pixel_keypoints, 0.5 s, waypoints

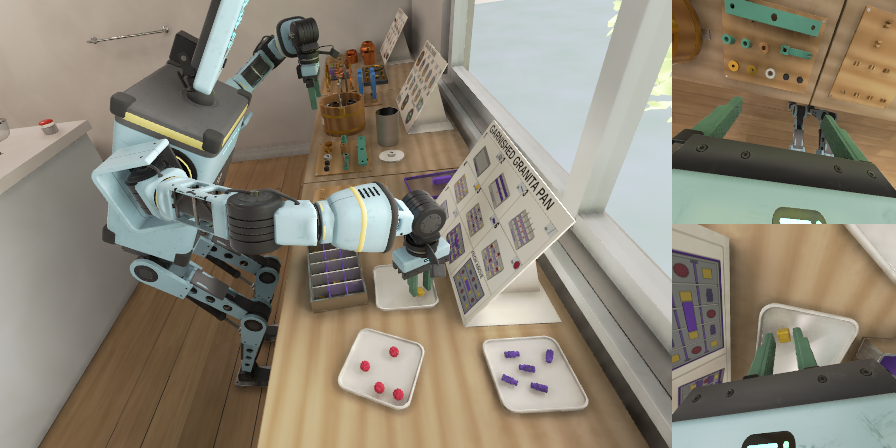R 190 143 816, 13 78 61, -91 34 -25, 26. L -68 -426 1235, 14 78 60, -4 61 -79, 110. Base. Camera 659, -13 -79 -60

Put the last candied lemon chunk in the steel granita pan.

R583536504590589502575599504 L473258500478323500481304500 B500500500
